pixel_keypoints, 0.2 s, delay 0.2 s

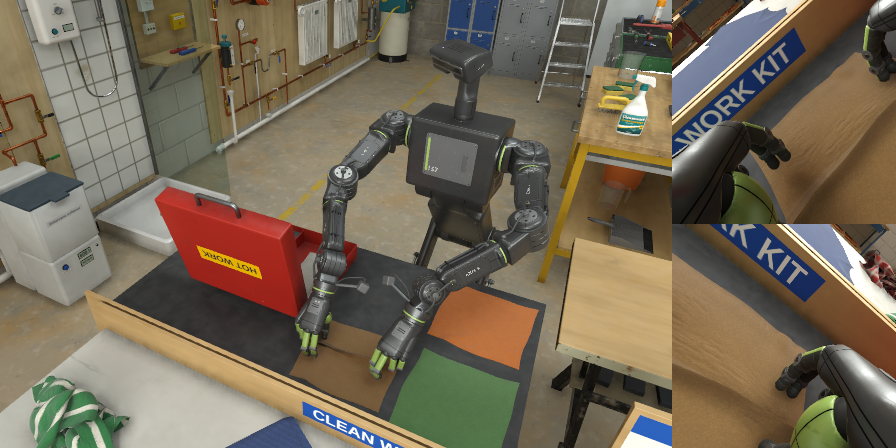R -47 320 1282, 0 83 56, -47 49 -74, 50, tips 15 14 124, 23 79 125, 6 79 125, -10 40 66, -22 39 59. L 125 349 1205, -9 80 59, 64 -40 65, 64, tips 15 -7 124, 24 -86 125, 6 -86 125, -9 -41 66, -21 -39 60. Base. Camera 996, 1 -83 -56

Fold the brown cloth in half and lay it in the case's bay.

R481629501489663504475692499t500500501i500500500m500503502r500500499l500500500 L556666508558697510538730506t500500500i500500500m500500500r500500500l500500500 B500500500
